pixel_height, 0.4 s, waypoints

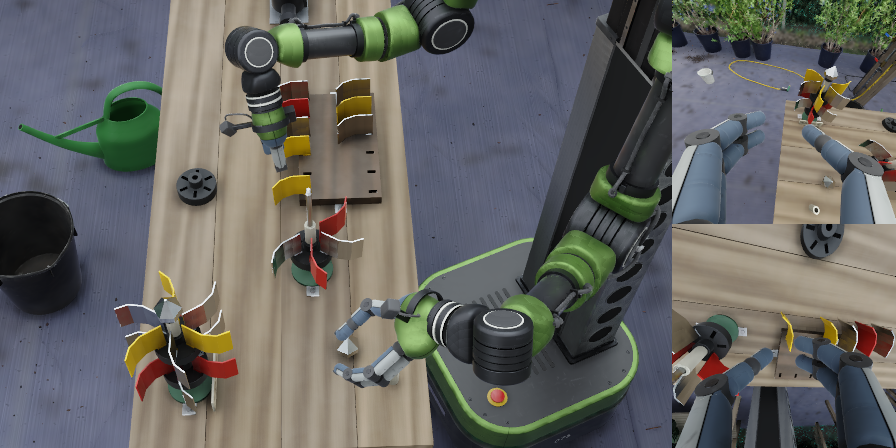R -117 1354 1089, 4 99 12, -28 -11 96, 23, tips 0 -21 146, 12 20 146, -12 20 147. L 9 1170 596, -83 56 -6, -7 0 100, 40, tips 0 29 145, 12 -28 147, -12 -28 147. Base. Camera 1543, 0 82 57, 100 1 0

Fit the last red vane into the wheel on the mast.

R288108137501519501499t500500500i500500500m500500500 L346350373500500500499t500499500i500500500m500501500 B500500500
